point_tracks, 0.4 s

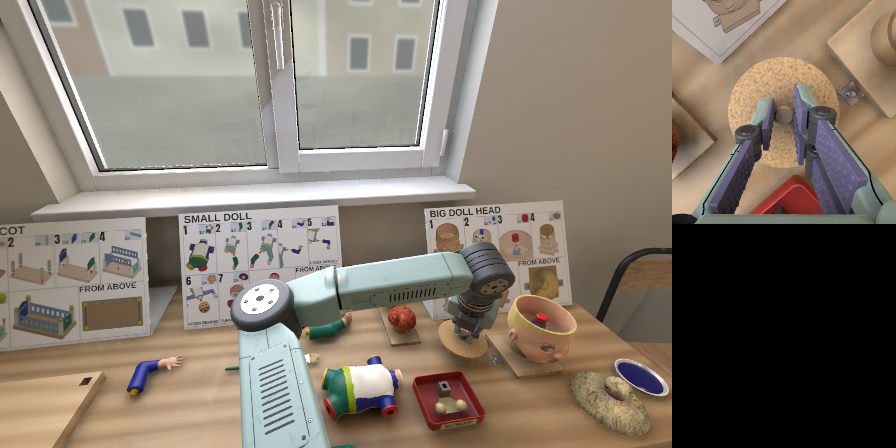R 296 242 623, 20 68 70, 83 26 -50, 16. Base. Head 20 28. Camera 574, 0 -88 -47
0: (471.6, 303.7, 0.538)
1: (455.5, 324.9, 0.632)
2: (472.3, 332.1, 0.614)
base: (0.000, 0.000, 0.000)
head: (0.351, 0.489)

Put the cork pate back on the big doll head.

0: (489.1, 264.8, 0.492)
1: (472.9, 295.4, 0.581)
2: (483.1, 299.1, 0.571)
head: (0.349, 0.488)
